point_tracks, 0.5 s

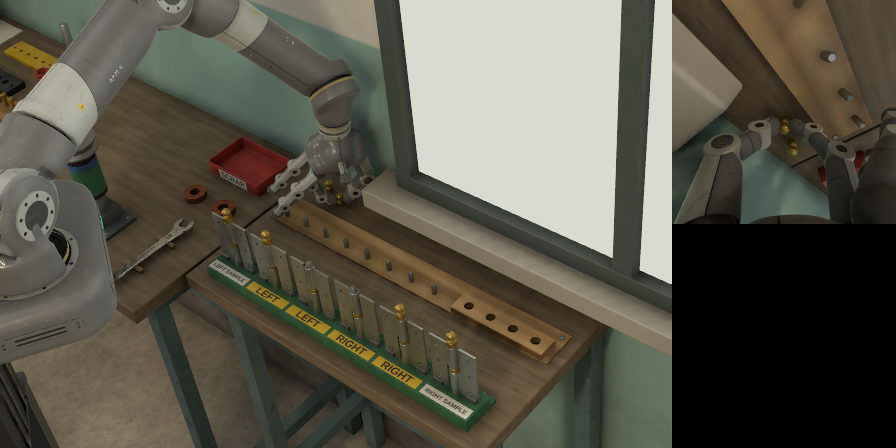R 7 -56 2112, 6 65 75, -99 14 -5, 10, tips 0 -17 176, 30 123 158, 0 16 178, -30 123 158. Camera 1365, -14 -74 -65
0: (335.3, 149.9, 2.022)
1: (346.5, 192.9, 2.113)
2: (331.2, 195.1, 2.112)
3: (0.000, -0.017, 0.176)
4: (0.030, 0.123, 0.158)
5: (0.000, 0.016, 0.178)
6: (-0.030, 0.123, 0.158)

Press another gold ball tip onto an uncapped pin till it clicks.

0: (329.5, 125.8, 1.971)
1: (338.7, 171.2, 2.062)
2: (328.2, 172.8, 2.061)
3: (0.000, 0.018, 0.155)
4: (0.030, 0.108, 0.169)
5: (0.000, -0.036, 0.140)
6: (-0.030, 0.107, 0.169)
